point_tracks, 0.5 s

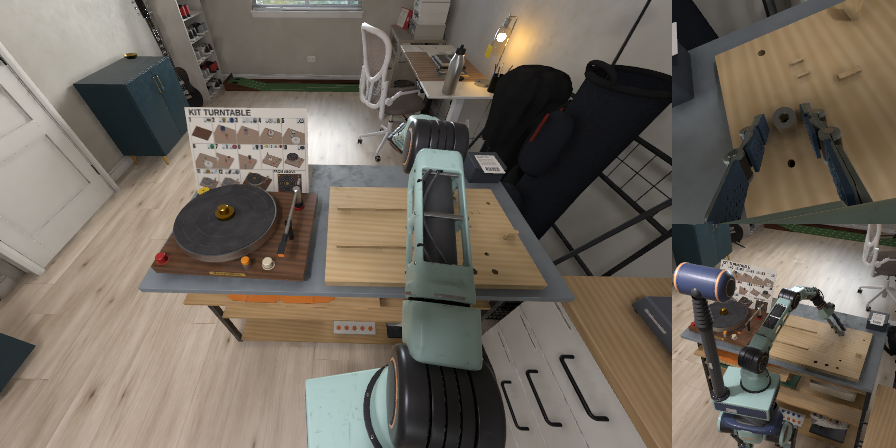R 393 -97 883, 70 56 44, -17 73 -66, 44. Base. Camera 641, 0 -67 -74
0: (429.7, 172.5, 0.830)
1: (446.9, 189.1, 0.904)
2: (449.2, 201.2, 0.862)
base: (0.000, 0.000, 0.000)

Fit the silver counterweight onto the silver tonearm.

0: (429.5, 173.3, 0.832)
1: (447.1, 192.3, 0.897)
2: (448.4, 199.2, 0.873)
